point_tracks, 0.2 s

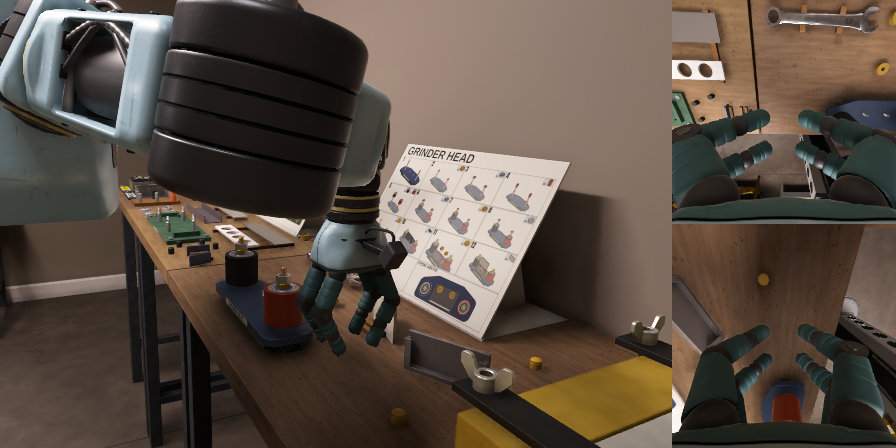R 13 124 598, -3 98 22, -86 8 -50, 28, tips 18 -22 131, 19 22 131, -19 21 131, -19 -22 131. L -152 -104 1060, -2 98 21, 48 19 -86, 24, tips 19 20 109, 19 -20 109, -19 -19 109, -19 20 109. Base. Camera 334, 3 -98 -21
0: (350.4, 229.5, 0.572)
1: (364.2, 327.7, 0.610)
2: (328.3, 335.6, 0.586)
3: (0.018, -0.022, 0.131)
4: (0.019, 0.022, 0.131)
5: (-0.019, 0.021, 0.131)
6: (-0.019, -0.022, 0.131)
10: (259.6, 111.4, 1.035)
11: (263.9, 173.0, 1.041)
12: (256.3, 170.7, 1.079)
13: (0.019, 0.020, 0.109)
14: (0.019, -0.020, 0.109)
15: (-0.019, -0.019, 0.109)
16: (-0.019, 0.020, 0.109)
base: (0.000, 0.000, 0.000)

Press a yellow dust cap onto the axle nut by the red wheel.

0: (385.5, 262.5, 0.556)
1: (397.4, 360.7, 0.595)
2: (363.7, 371.8, 0.568)
3: (0.018, -0.023, 0.131)
6: (-0.019, -0.021, 0.131)
10: (259.7, 111.4, 1.035)
11: (264.1, 173.1, 1.041)
12: (256.4, 170.7, 1.079)
16: (-0.019, 0.019, 0.109)
